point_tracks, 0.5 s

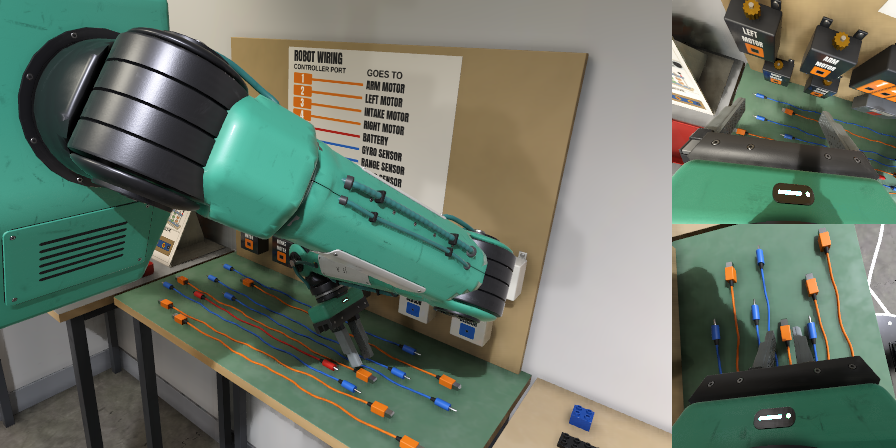R 46 245 906, 42 91 -5, -62 25 -74, 26. L -255 -54 1154, 25 60 76, 86 22 -46, 110. Base. Camera 1385, 5 -94 -35
0: (332.5, 295.8, 0.911)
1: (366.8, 349.2, 0.923)
2: (352.4, 360.3, 0.889)
10: (204.8, 165.2, 1.063)
11: (249.0, 205.9, 1.124)
12: (207.3, 194.9, 1.184)
base: (0.000, 0.000, 0.000)

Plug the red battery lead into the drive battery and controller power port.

0: (332.8, 303.4, 0.913)
1: (366.3, 356.7, 0.926)
2: (352.2, 368.1, 0.891)
10: (204.9, 165.2, 1.063)
11: (249.0, 205.9, 1.124)
12: (207.3, 194.9, 1.184)
